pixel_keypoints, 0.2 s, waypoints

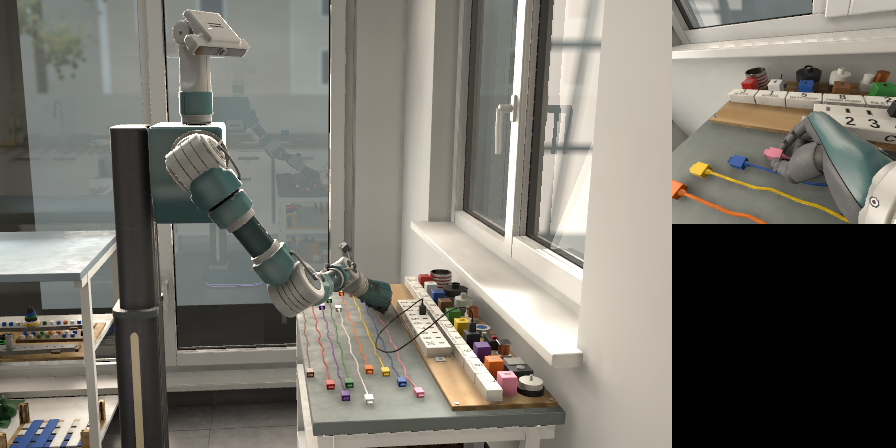R 113 229 1977, -2 59 81, 100 -5 6, 4, tips 18 33 124, 16 60 125, 6 44 71, -10 40 63, -21 39 56. Base. Camera 1434, 1 -98 -20

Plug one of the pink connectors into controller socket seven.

R542568494536602494541602494t498513496i502489496m500500493r499501495l500501496 B500499500
